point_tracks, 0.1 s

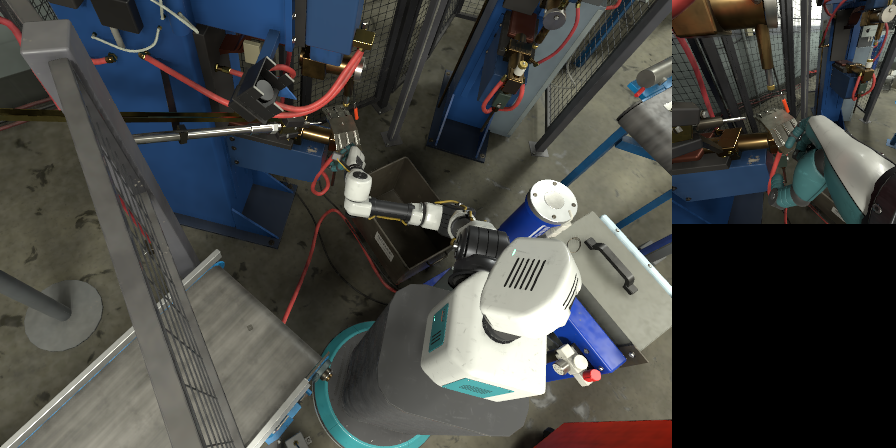R 3 -223 1426, -58 -11 81, 58 -76 30, 27, tips 16 15 110, 17 70 108, 6 44 74, -10 40 66, -22 39 60. Camera 2114, 9 -43 -90
0: (358.4, 155.7, 1.329)
1: (331.9, 161.2, 1.419)
2: (340.0, 151.1, 1.434)
3: (0.016, 0.015, 0.110)
4: (0.017, 0.070, 0.108)
5: (0.006, 0.044, 0.074)
6: (-0.010, 0.040, 0.066)
7: (-0.022, 0.039, 0.060)

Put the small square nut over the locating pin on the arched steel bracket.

0: (356.5, 161.0, 1.319)
1: (328.9, 168.5, 1.404)
2: (333.9, 159.3, 1.416)
3: (0.017, 0.024, 0.106)
4: (0.018, 0.067, 0.108)
5: (0.006, 0.043, 0.075)
6: (-0.010, 0.040, 0.067)
7: (-0.021, 0.039, 0.059)
